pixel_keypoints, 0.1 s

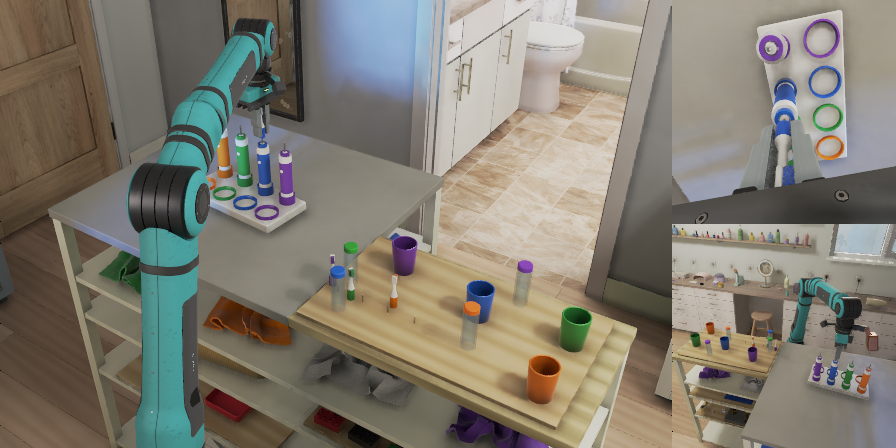R -177 -223 1772, 1 83 56, -59 46 -67, 15. Base. Camera 1856, -1 -84 -55

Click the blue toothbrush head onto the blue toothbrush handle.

R421300506429366504421372507 B500500500
